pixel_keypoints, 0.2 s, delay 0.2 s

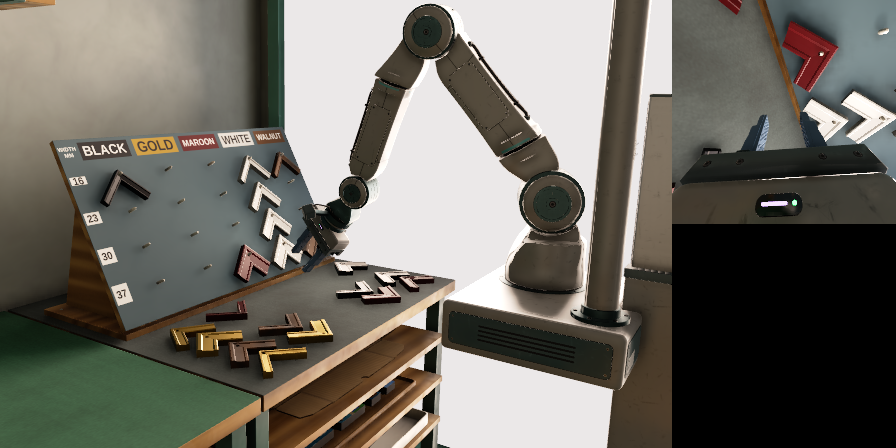R -76 77 1457, -56 66 49, -48 -75 46, 45. Camera 449, 1 -98 -20

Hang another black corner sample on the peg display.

R514483519515561513488547498
